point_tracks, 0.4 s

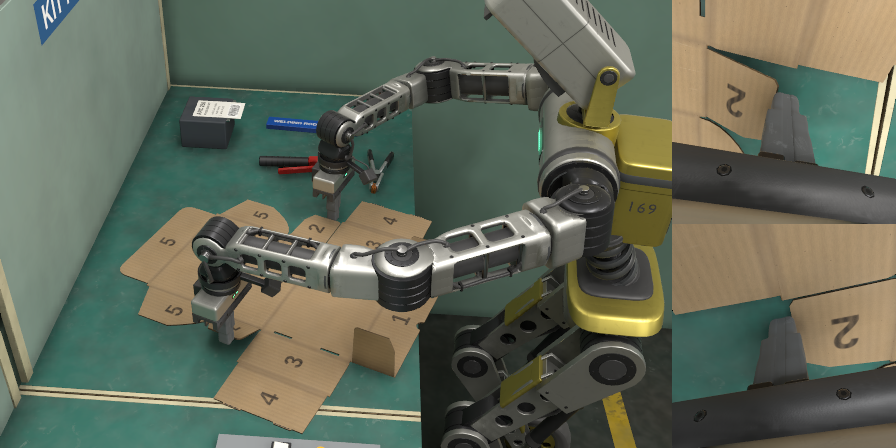R -6 -22 1706, -3 79 61, -41 55 -73, 0. L -186 188 1358, -2 77 63, -41 57 -71, 0. Base. Camera 1028, 3 -80 -60
0: (333.6, 165.7, 1.633)
1: (334.1, 210.3, 1.713)
2: (330.2, 215.4, 1.699)
10: (220.3, 282.6, 1.282)
11: (222.3, 338.1, 1.351)
12: (228.3, 330.2, 1.365)
base: (0.000, 0.000, 0.000)

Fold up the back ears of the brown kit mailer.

0: (333.4, 166.5, 1.632)
1: (333.7, 211.4, 1.712)
2: (329.6, 216.7, 1.696)
10: (239.2, 246.8, 1.316)
11: (241.4, 301.5, 1.388)
12: (247.1, 293.9, 1.401)
base: (0.000, 0.000, -0.001)
